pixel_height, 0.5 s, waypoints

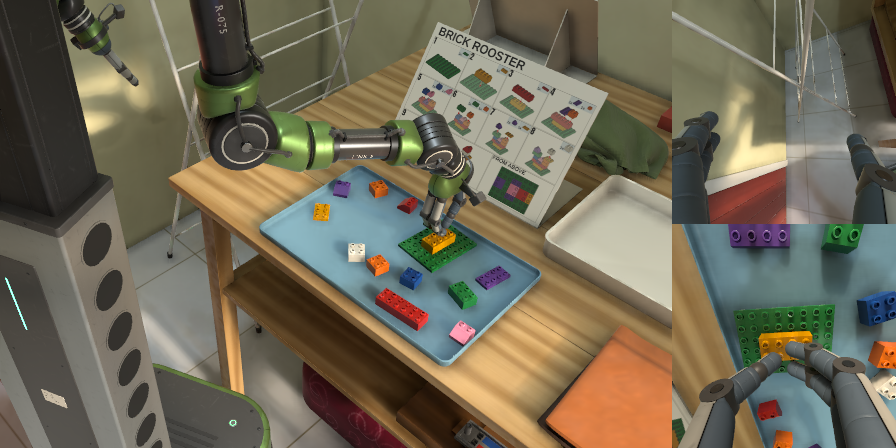R 239 889 1013, 0 100 0, -76 0 -65, 4, tips 0 -11 146, 12 10 146, -12 10 146. L -464 757 1407, 15 74 65, 57 47 -67, 126, tips 0 75 145, 12 -74 147, -12 -74 147. Base. Camera 951, 2 66 75, 100 -4 0

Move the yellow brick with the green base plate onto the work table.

R441222065500455500545t500478500i500523500m500523500 L115054193 B500500500
